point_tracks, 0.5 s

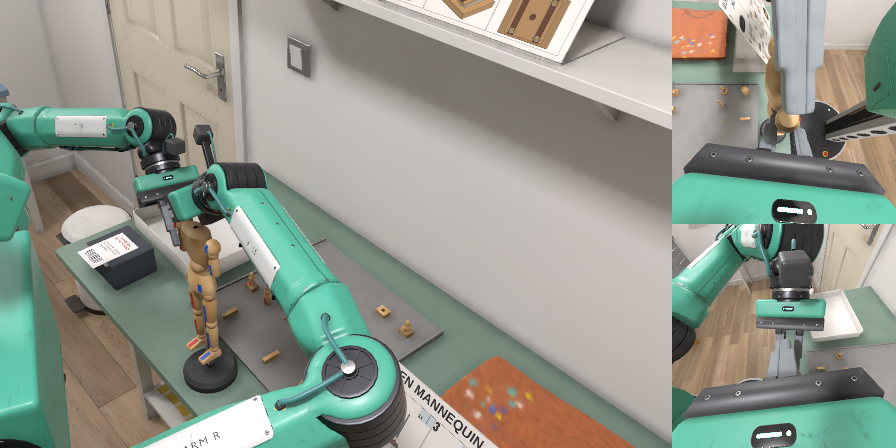R -267 -38 1062, -59 7 80, 73 -38 57, 0. L -274 24 1112, 30 95 -6, -88 25 -41, 18. Base. Camera 1795, 5 -80 -60
0: (209.1, 192.9, 0.965)
1: (174.1, 203.0, 1.056)
2: (184.3, 198.8, 1.068)
10: (163.3, 173.1, 1.119)
11: (172.0, 239.1, 1.104)
12: (192.6, 233.6, 1.119)
base: (0.000, 0.000, 0.000)

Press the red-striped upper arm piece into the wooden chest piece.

0: (209.3, 192.8, 0.965)
1: (174.3, 203.0, 1.056)
2: (184.4, 198.8, 1.068)
10: (164.4, 171.5, 1.118)
11: (168.1, 238.8, 1.099)
12: (197.0, 231.5, 1.120)
